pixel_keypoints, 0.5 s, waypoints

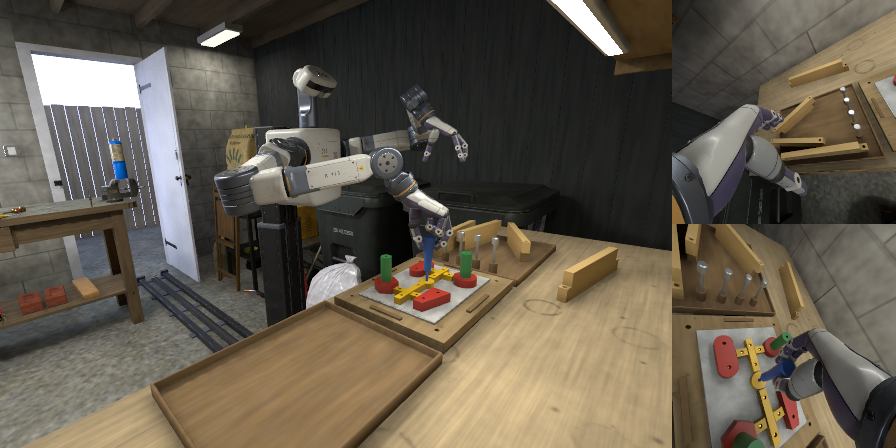R 219 47 784, 5 97 24, 100 -5 -1, 18, tips 15 31 124, 24 63 125, 6 64 125, -10 43 56, -22 42 51. L 354 -216 1092, 3 97 24, -90 -8 43, 96, tips 15 12 123, 21 -106 124, 4 -106 125, -13 -107 122, -28 -104 102. Base. Camera 384, -4 -97 -24

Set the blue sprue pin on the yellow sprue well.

R592456505586531502596531502t502518494i499492498m500492497r500499500l501499501 L607344500 B500500500
